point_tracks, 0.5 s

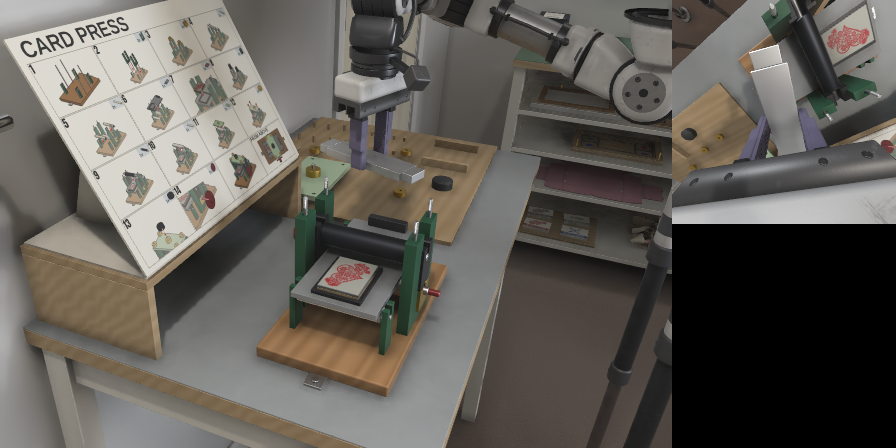R 48 -97 894, -3 87 48, -66 34 -66, 39. Base. Camera 550, 4 -87 -48
0: (373.6, 70.7, 0.836)
1: (381.6, 148.9, 0.914)
2: (355.2, 160.3, 0.874)
base: (0.000, 0.000, 0.000)

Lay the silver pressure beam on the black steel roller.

0: (375.1, 79.2, 0.753)
1: (375.3, 164.8, 0.829)
2: (362.4, 177.5, 0.792)
